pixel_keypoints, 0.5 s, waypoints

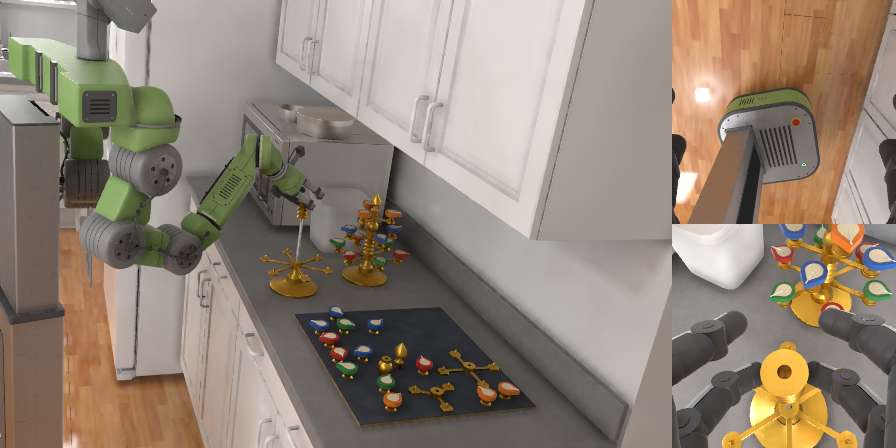R -78 -68 1988, 43 41 81, 76 32 -57, 42, tips 18 -29 146, 18 29 146, -18 19 145, -18 -19 145. L -786 -29 2268, -13 93 34, 91 -2 41, 126, tips 18 74 147, 18 -74 147, -18 -74 147, -18 74 147. Base. Camera 893, 13 -93 -35

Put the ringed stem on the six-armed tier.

R449420501460447502480458500t500500500i500501500m500484494r500516493 L241428500265484500215485500
